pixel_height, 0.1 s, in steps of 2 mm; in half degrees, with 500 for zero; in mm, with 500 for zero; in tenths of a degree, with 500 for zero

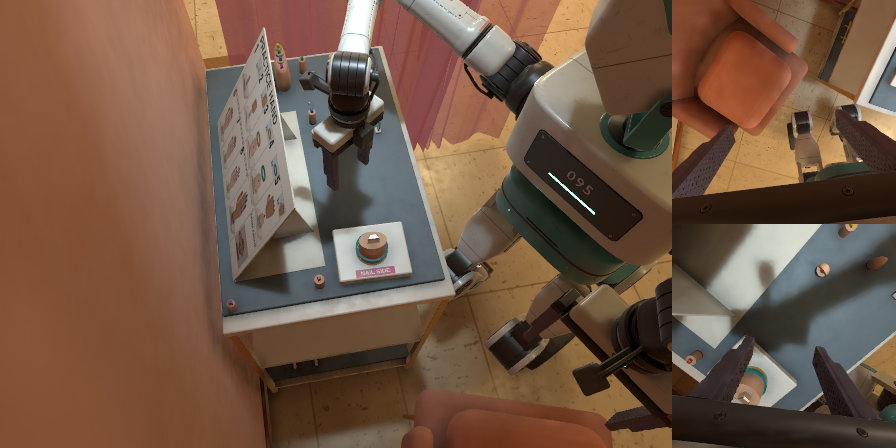R 14 829 546, 0 100 -2, 71 1 71, 75. L 299 665 123, 0 100 0, -60 0 80, 128. Base. Camera 1742, -1 89 46, 100 1 0

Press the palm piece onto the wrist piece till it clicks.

R339141463501512500476 L573373538500500500500 B500500500
